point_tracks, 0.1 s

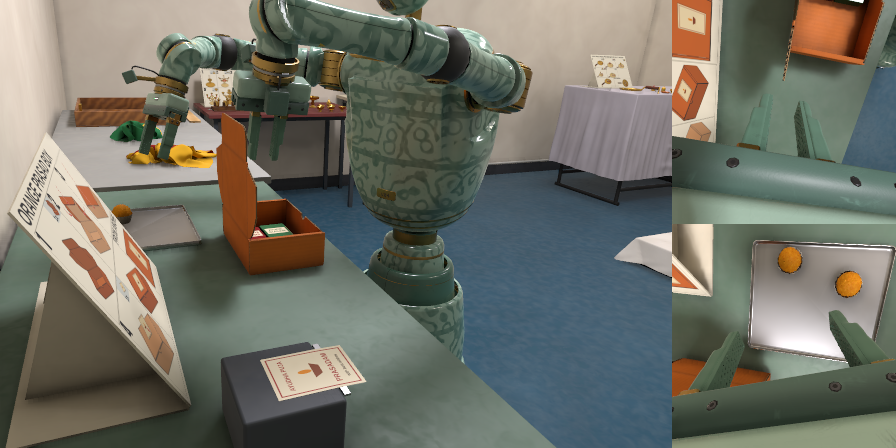R -388 -156 1100, -27 96 2, -67 -20 71, 88. L -117 -117 833, -19 85 49, 92 -1 38, 24. Base. Camera 428, 4 -94 -34
0: (167.6, 95.4, 1.098)
1: (164.0, 152.5, 1.061)
2: (142.7, 147.5, 1.139)
10: (272.4, 76.9, 0.774)
11: (275.7, 150.9, 0.842)
12: (248.9, 149.7, 0.825)
base: (0.000, 0.000, 0.000)

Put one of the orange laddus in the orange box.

0: (147.3, 115.5, 1.076)
1: (139.2, 174.8, 1.041)
2: (120.1, 165.5, 1.119)
10: (272.4, 76.7, 0.774)
11: (275.7, 150.7, 0.842)
12: (248.9, 149.5, 0.825)
